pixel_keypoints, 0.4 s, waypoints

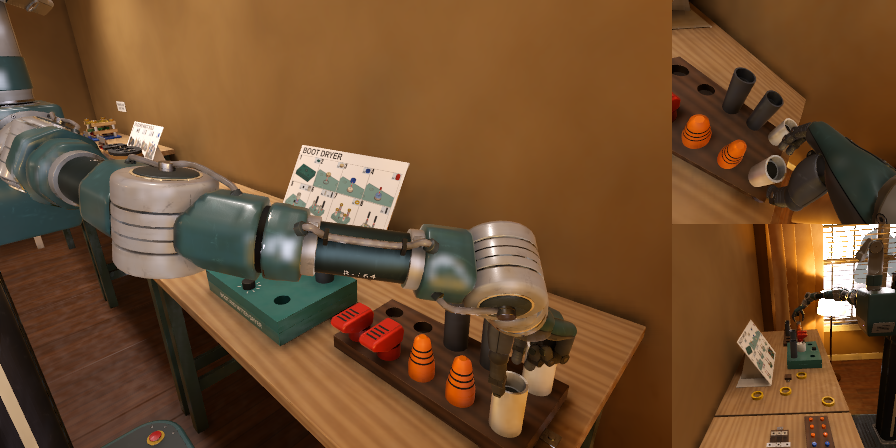R 227 190 511, 5 93 37, 74 -29 61, 54, tips 15 12 124, 24 81 126, 7 81 126, -10 40 66, -22 39 59. Base. Camera 498, -5 -93 -37

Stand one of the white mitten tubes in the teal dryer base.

R683628522660762530682725512t500506500i500492500m500491500r500500500l500500499 B500500500
